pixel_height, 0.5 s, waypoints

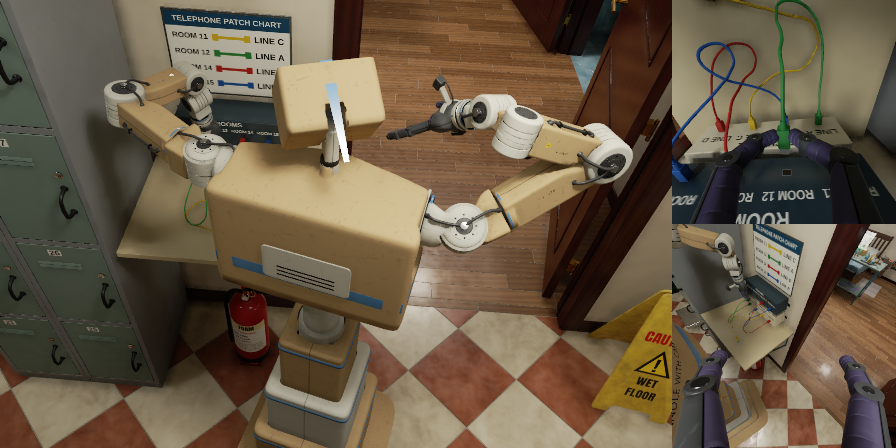R 214 797 1032, -45 60 66, 77 -12 63, 126, tips 0 -74 146, 0 74 147. L -331 1192 1354, 3 98 21, -99 0 12, 8, tips 0 12 145, 0 -13 146. Base. Camera 1383, 3 74 67, 100 -4 0

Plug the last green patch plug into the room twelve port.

R416119587500500500500 L213146188500496501492t500480490i500530484 B500500500
